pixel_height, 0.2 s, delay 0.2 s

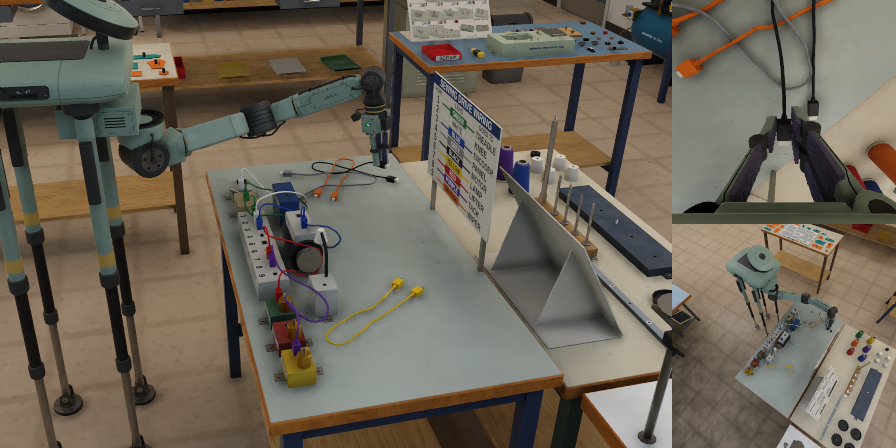R 142 967 2151, 10 99 -7, 59 0 81, 18. Base. Camera 1060, 1 49 87, 100 -1 0

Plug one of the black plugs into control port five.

R377148125504508492490 B500500500
